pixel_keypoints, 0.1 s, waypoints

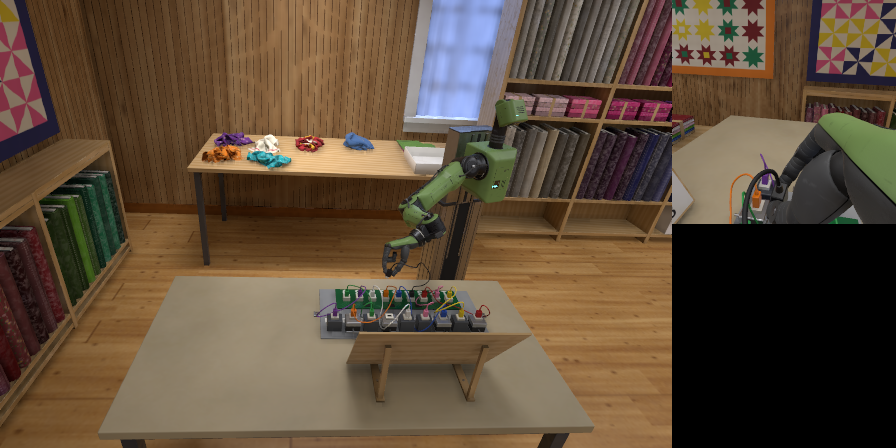R 178 156 1343, -32 94 -12, -94 -33 -10, 5, tips 16 33 124, 16 61 125, 7 45 63, -10 43 56. Base. Camera 1801, 6 -88 -47

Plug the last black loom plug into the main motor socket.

R561527492555579491550578492t501511497i502490497m500500500r500499501 B500500500
